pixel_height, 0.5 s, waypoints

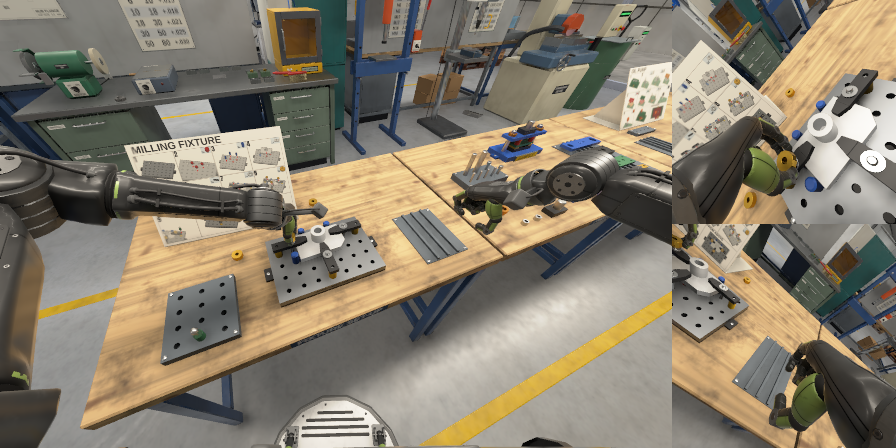R 322 404 393, 0 100 0, -43 -1 90, 21, tips 16 21 106, 17 72 108, 6 44 74, -10 40 66, -21 39 60. L -125 478 412, -1 100 -1, 6 -1 -100, 24, tips 17 -27 124, 24 -65 125, 7 -67 125, -10 -40 61, -21 -40 55. Base. Head -1 46. Camera 570, 0 72 69, 100 0 0

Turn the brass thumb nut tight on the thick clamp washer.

R468221165500500500499t500500501m500500500l500500500 L288235092499586499485t499487496i499507498m500508497r500499496l500499497 B500500500
